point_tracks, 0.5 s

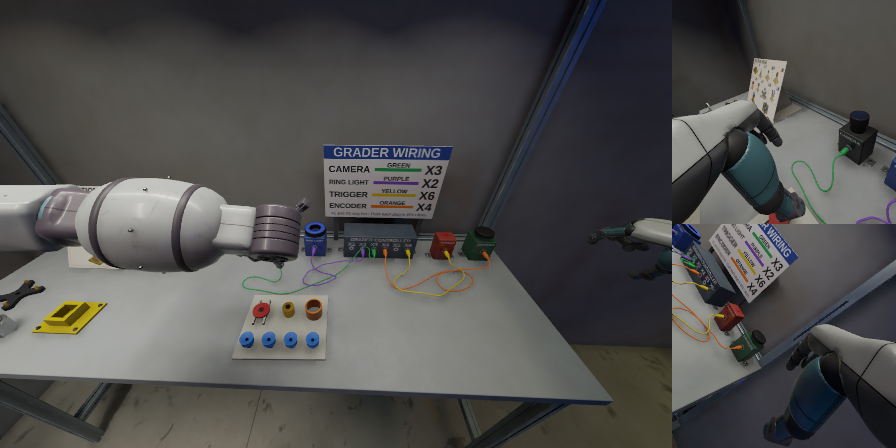R 710 81 570, 12 50 86, -45 -74 50, 58, tips 22 5 153, 21 111 154, 9 55 93. L -200 86 596, 0 54 84, 93 31 -20, 58, tips 22 -4 154, 21 -111 155, 9 -54 93. Base. Camera 1494, 0 -82 -57
0: (668.8, 233.4, 0.467)
1: (631.2, 267.9, 0.550)
2: (598.6, 242.9, 0.589)
3: (0.022, 0.005, 0.153)
4: (0.021, 0.111, 0.154)
5: (0.009, 0.055, 0.093)
10: (244.5, 232.2, 0.496)
11: (272.7, 260.2, 0.588)
12: (247.4, 250.3, 0.604)
13: (0.022, -0.004, 0.154)
14: (0.021, -0.111, 0.155)
15: (0.009, -0.054, 0.093)
base: (0.000, 0.000, 0.000)

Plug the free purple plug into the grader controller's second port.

0: (668.5, 233.2, 0.467)
1: (631.1, 267.8, 0.551)
2: (598.4, 242.8, 0.590)
10: (233.3, 232.9, 0.480)
11: (263.0, 261.7, 0.573)
12: (237.6, 250.7, 0.589)
14: (0.022, -0.111, 0.155)
